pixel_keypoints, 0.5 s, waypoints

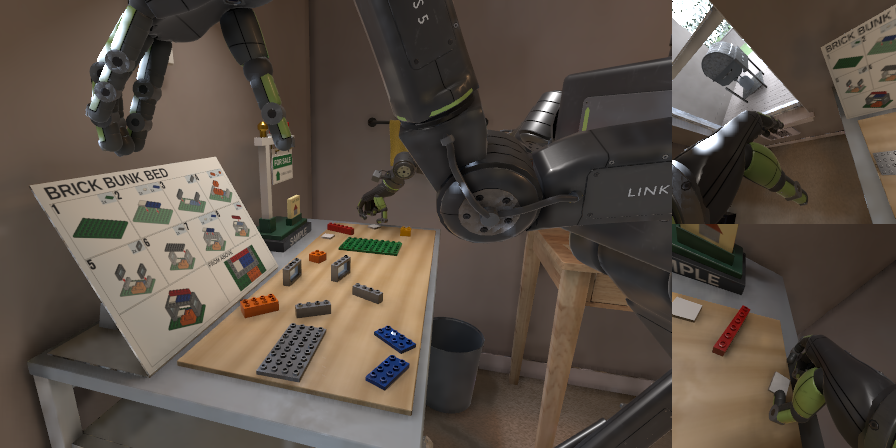R 117 -4 1212, -2 96 26, -67 -21 71, 28, tips 16 17 107, 16 76 107, 6 44 74, -10 40 66, -21 39 59. L -101 -69 292, 0 96 27, 100 -3 9, 96, tips 15 12 123, 21 -106 124, 4 -106 125, -13 -107 122, -28 -104 102. Base. Camera 348, 0 -96 -27

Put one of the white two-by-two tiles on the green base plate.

R538448505541504508532500502t500500500i500500501m500501500r500500500l501500501 L357121499446366500296367500 B500500500
